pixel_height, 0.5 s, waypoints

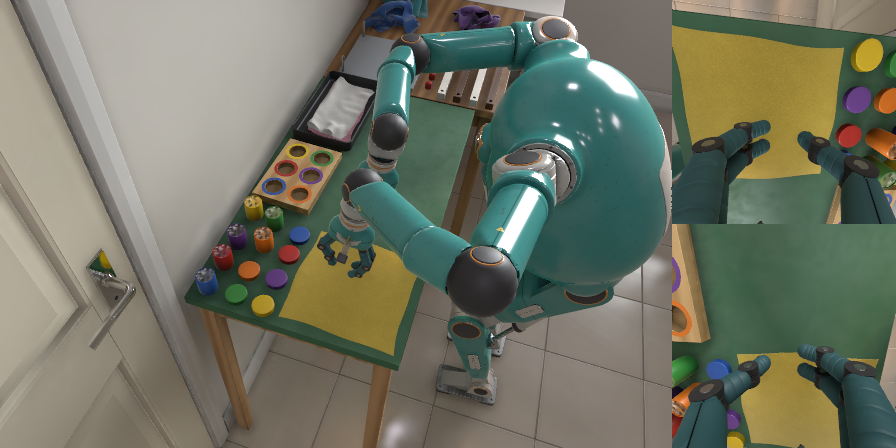R 83 923 834, -11 99 4, 94 12 -32, 29, tips 0 -23 145, 12 23 146, -12 22 147. L 25 922 681, -13 99 4, -93 -13 33, 29, tips 0 23 145, 12 -23 146, -12 -23 146. Base. Camera 1009, 1 76 65, 100 -1 0

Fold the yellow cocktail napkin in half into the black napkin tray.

R370240057499500499499t500500500i500500500m500500500 L346297056499500498501t500500500i500500500m500500500 B500500500
